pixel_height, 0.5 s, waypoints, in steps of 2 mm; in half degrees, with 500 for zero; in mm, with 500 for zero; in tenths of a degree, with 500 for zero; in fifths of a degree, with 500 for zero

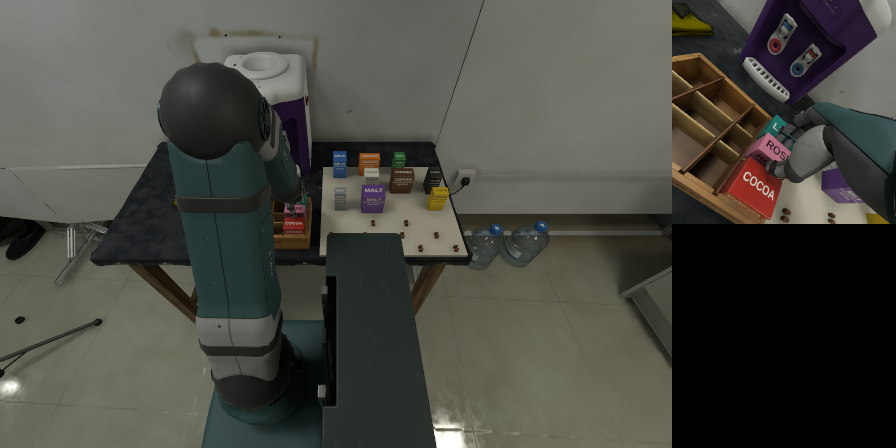R -126 659 576, 1 100 1, 1 -1 100, 27, tips 15 23 124, 24 65 125, 6 66 126. Base. Head -90 52. Camera 1533, 0 79 61, 100 0 0

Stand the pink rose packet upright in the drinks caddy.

R294206437500500500510t500494500i500506500m500506500 B500500500 E501500
